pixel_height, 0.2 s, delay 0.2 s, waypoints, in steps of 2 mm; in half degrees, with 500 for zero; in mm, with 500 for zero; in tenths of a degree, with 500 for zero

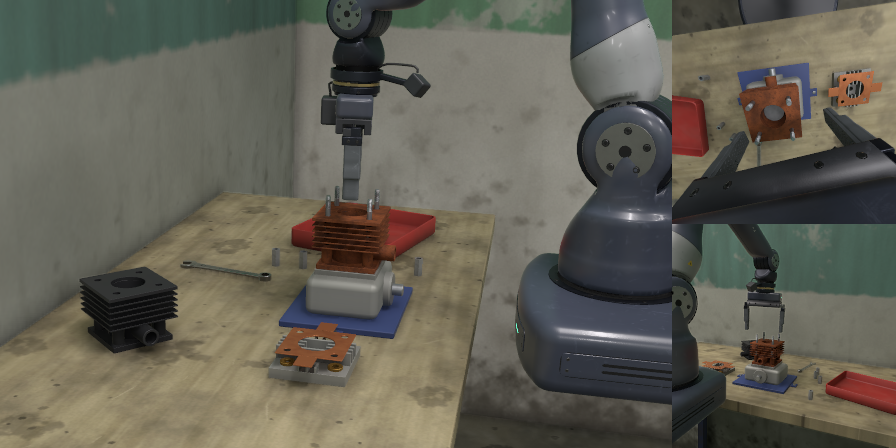R 30 284 1210, -1 100 0, -5 -1 -100, 110. Base. Camera 1238, 1 27 96, 100 -3 0

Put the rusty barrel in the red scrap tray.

R352209454501516499500 B500500500
